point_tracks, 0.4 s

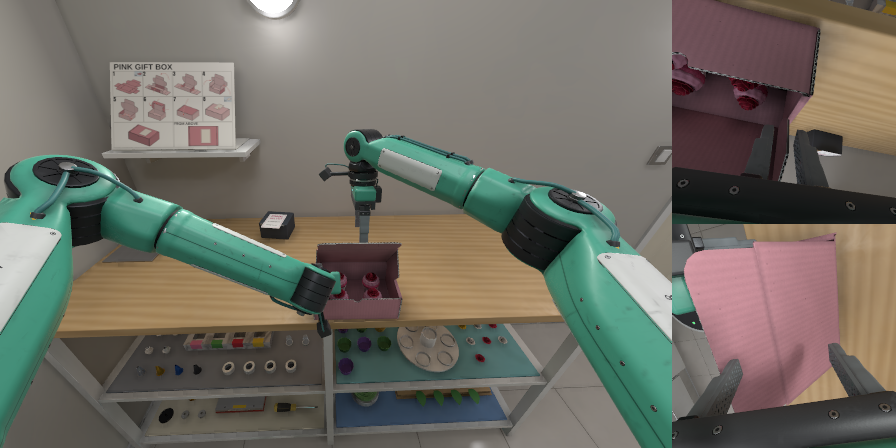R 65 15 641, 1 93 38, -3 -38 93, 91. L -48 151 660, -2 16 99, -100 5 -3, 22. Base. Head 3 30. Camera 583, 0 -86 -50
0: (361.7, 183.1, 0.595)
1: (363.0, 238.3, 0.589)
2: (357.7, 221.0, 0.692)
10: (314.1, 283.4, 0.541)
11: (309.1, 280.2, 0.659)
12: (325.0, 279.2, 0.660)
base: (0.000, 0.000, 0.000)
head: (0.054, 0.522)

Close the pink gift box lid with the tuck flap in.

0: (361.9, 183.2, 0.595)
1: (363.2, 238.4, 0.589)
2: (357.9, 221.0, 0.692)
10: (293.6, 288.9, 0.540)
11: (311.0, 286.1, 0.655)
12: (318.1, 286.1, 0.649)
